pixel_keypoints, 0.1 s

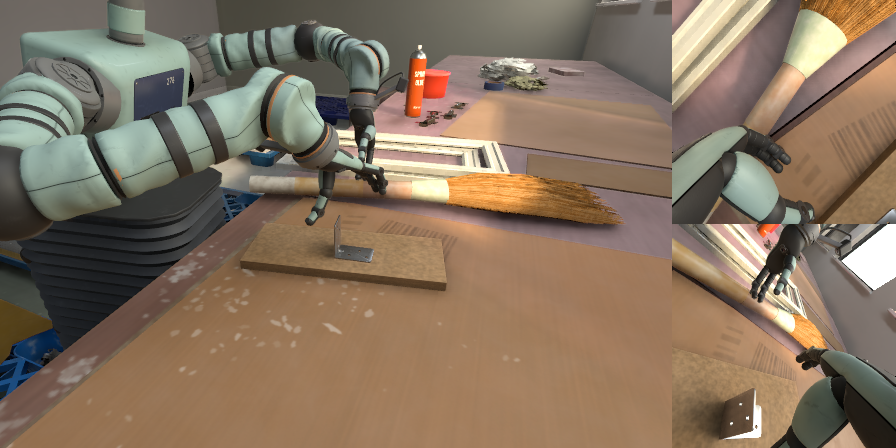R 17 -21 594, 11 89 45, 75 -37 55, 81, tips 13 -31 89, 18 110 90, 4 110 91. L 52 -113 759, -16 87 -46, -10 -48 -87, 45, tips 13 -11 105, 18 -68 105, 3 -68 106. Camera 362, 1 -88 -48

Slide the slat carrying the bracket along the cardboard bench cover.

R495362512482496500524460514t499500500i500500500m500500500 L533345500524399504526427497t500500500i500500500m500500500
